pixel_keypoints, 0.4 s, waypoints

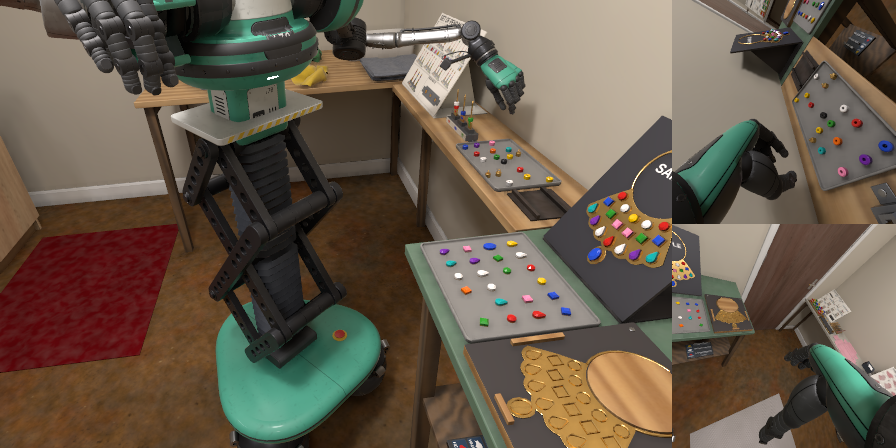R -193 -150 415, 4 83 55, 73 35 -59, 96, tips 15 -12 123, 21 106 124, 4 106 125, -13 107 122, -28 104 102. L 468 -318 1201, 46 69 57, -30 -48 82, 12, tips 15 -28 124, 15 -66 126, 7 -43 74, -10 -41 66, -22 -39 60. Base. Camera 1334, -4 -84 -55

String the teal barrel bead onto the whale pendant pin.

R251091499 L662307508668358509677366503t500500500i500500500m500500499r500500500l500500500 B500500500
